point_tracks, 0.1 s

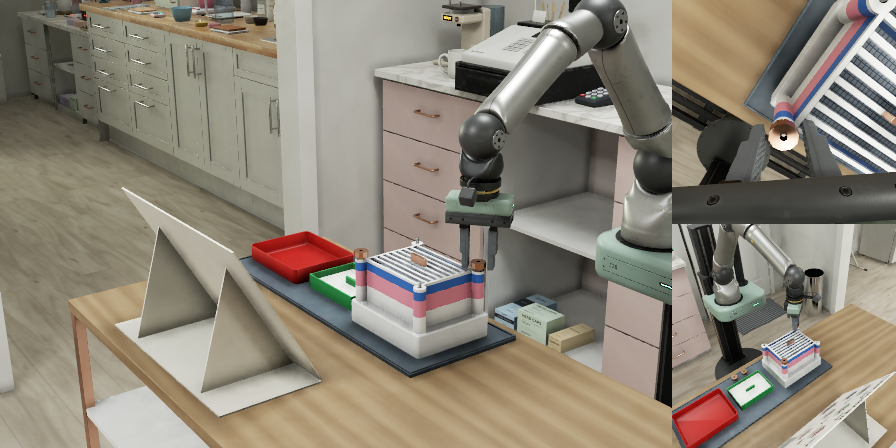R 248 65 1687, 2 94 33, -96 -8 28, 33. Base. Camera 771, -2 -94 -33
0: (479.2, 194.4, 1.648)
1: (492.7, 261.5, 1.680)
2: (462.1, 258.8, 1.695)
base: (0.000, 0.000, 0.000)

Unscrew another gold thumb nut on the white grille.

0: (479.3, 194.3, 1.648)
1: (489.8, 263.8, 1.669)
2: (465.1, 256.4, 1.705)
